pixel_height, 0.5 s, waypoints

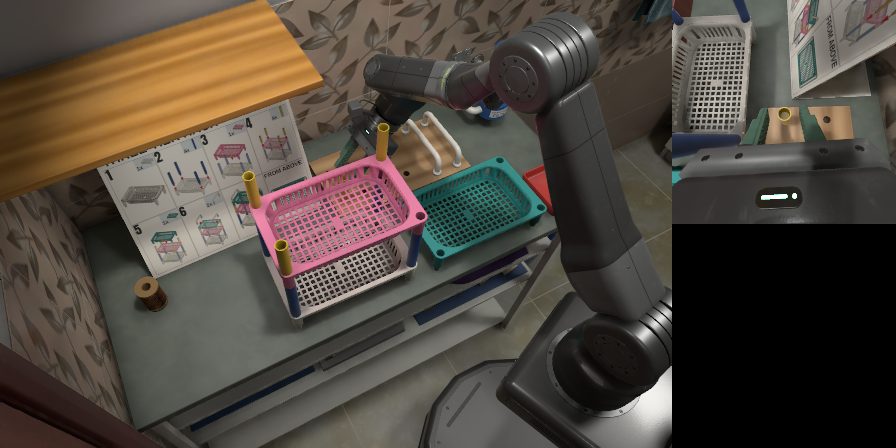R 1 880 716, -55 78 -30, -49 -1 87, 41. Camera 1000, -2 83 55, 100 2 0

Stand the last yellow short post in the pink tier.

R339188067
